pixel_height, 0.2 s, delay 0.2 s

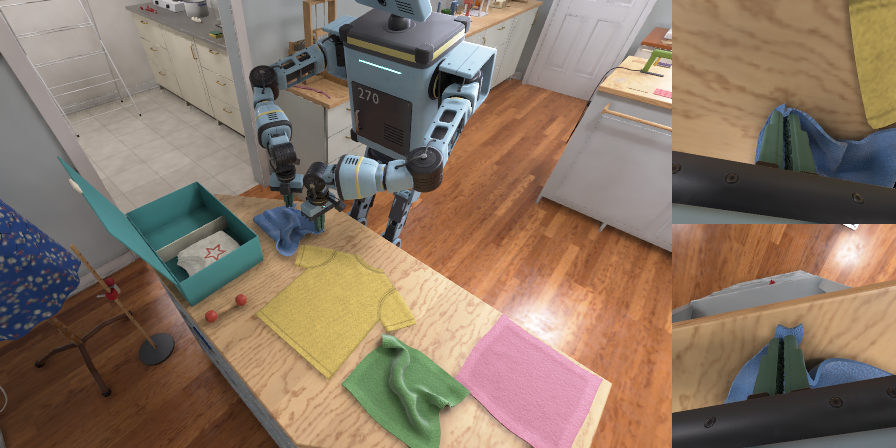R -166 801 921, 0 100 0, 100 0 -10, 4. L -52 802 803, 0 100 0, -72 0 -69, 4. Base. Camera 818, 0 70 71, 100 0 0

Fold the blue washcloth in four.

R288202022500500500499 L319224022501500500501 B500500500
